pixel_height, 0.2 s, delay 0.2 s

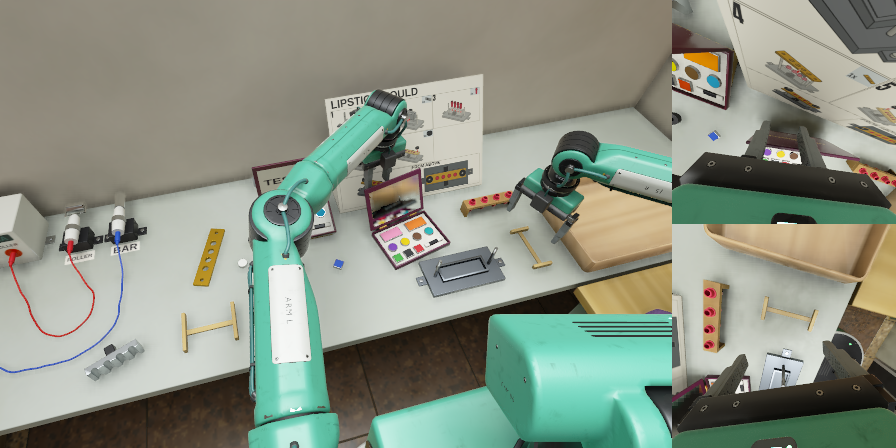R 454 762 588, -1 100 0, 63 0 -77, 110. L 101 761 721, -1 100 0, 89 1 46, 40. Base. Camera 886, 0 80 61, 100 0 0

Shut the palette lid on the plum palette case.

R532221123500500500500 L379181125 B500500500
